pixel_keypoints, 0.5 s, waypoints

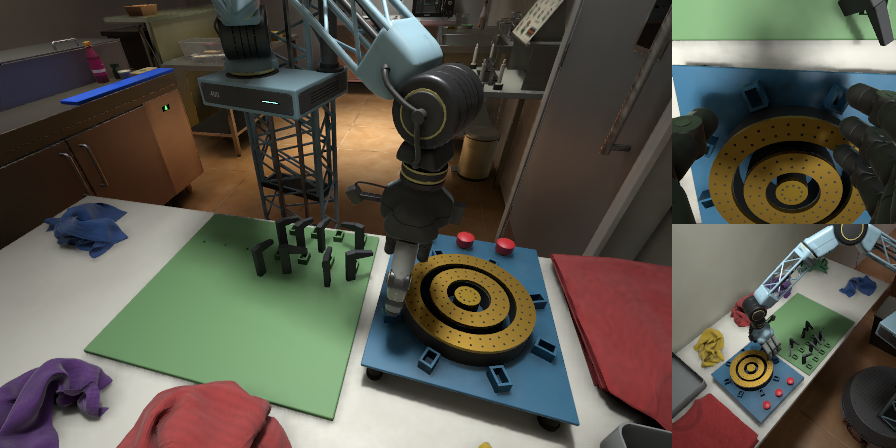R 111 79 554, -3 78 62, 31 -58 75, 107, tips 0 -70 177, 30 60 178, 0 60 178, -30 60 178. Camera 533, -3 -80 -60

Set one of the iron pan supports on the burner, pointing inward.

R552449603543557618535509561t500518499i500478500m500478500r500478500
